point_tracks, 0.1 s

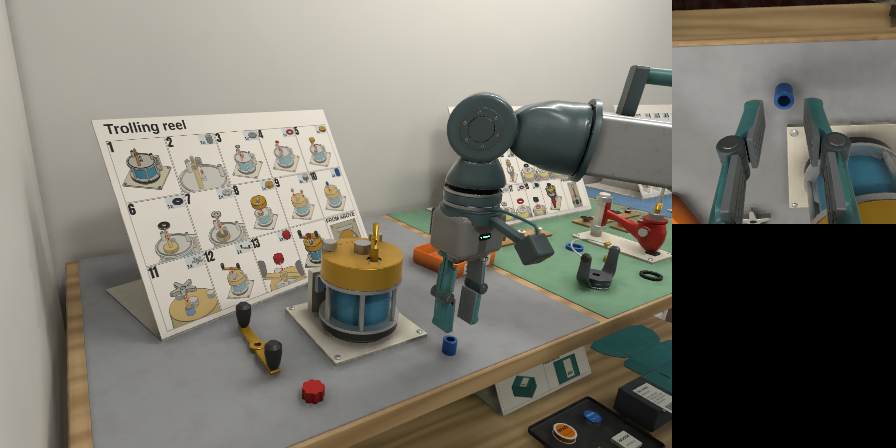R 148 110 558, -3 95 32, -86 13 -48, 30. Base. Camera 336, 3 -95 -32
0: (467.7, 220.2, 0.519)
1: (469.7, 308.0, 0.570)
2: (440.1, 317.1, 0.546)
base: (0.000, 0.000, 0.000)

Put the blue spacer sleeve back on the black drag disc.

0: (463.4, 235.3, 0.529)
1: (465.9, 320.2, 0.580)
2: (436.4, 329.9, 0.556)
